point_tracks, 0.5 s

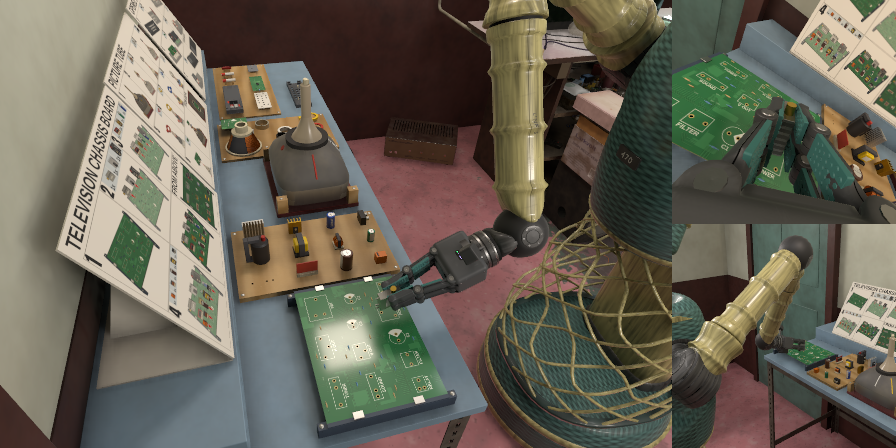R 101 116 753, -89 45 1, -38 -77 51, 12. Camera 658, 2 -76 -65
0: (459.7, 260.1, 0.752)
1: (399.6, 300.5, 0.745)
2: (391.0, 284.1, 0.761)

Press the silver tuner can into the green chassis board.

0: (450.5, 265.3, 0.698)
1: (388.7, 309.0, 0.724)
2: (382.3, 297.9, 0.729)
